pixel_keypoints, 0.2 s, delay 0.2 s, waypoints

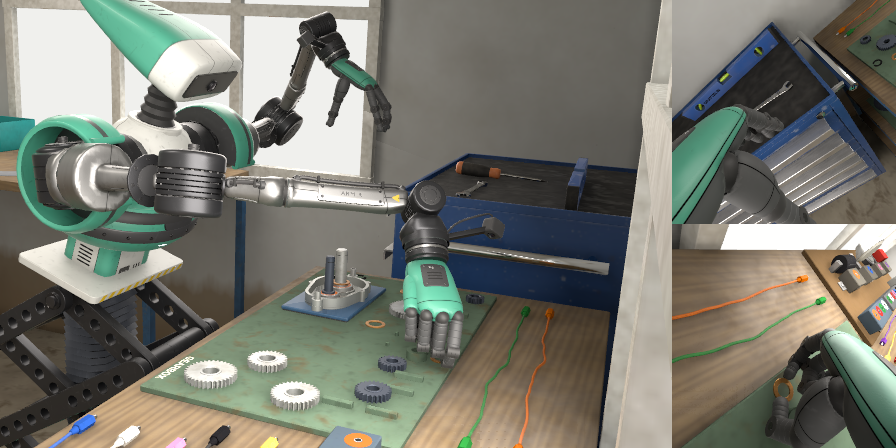R 140 188 1023, -5 97 23, 10 24 -97, 11, tips 17 28 106, 18 65 108, 6 43 69, -10 40 62, -21 40 56. L 42 -213 1601, -5 97 23, -92 -13 37, 96, tips 15 12 123, 21 -106 124, 4 -106 125, -13 -107 122, -28 -104 102. Base. Camera 422, 5 -97 -23

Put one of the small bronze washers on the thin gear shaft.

R596530515586651509591659520t500502498i501495498m500500496r500501496l501501497 L522263500 B500500500
